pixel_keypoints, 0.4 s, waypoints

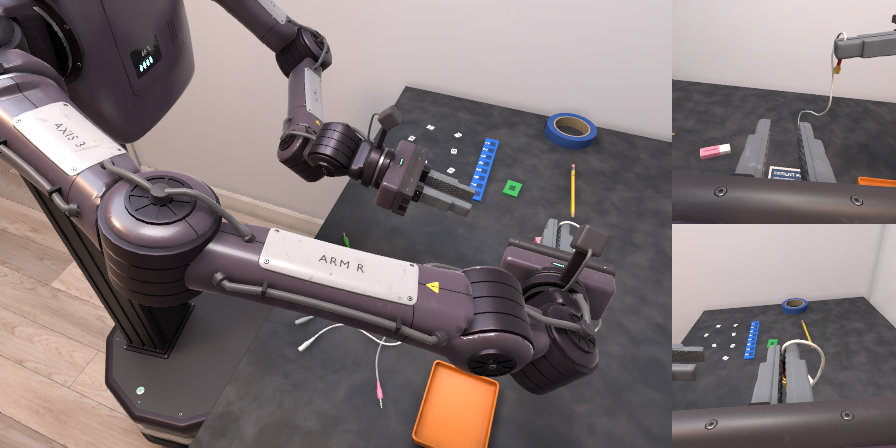R 277 10 602, 40 -51 77, 92 29 -28, 3. L 189 -35 712, 92 38 -10, -35 69 -64, 24. Camera 706, 0 -68 -73

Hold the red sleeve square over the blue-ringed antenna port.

R688664626688574606703580609 L546483591
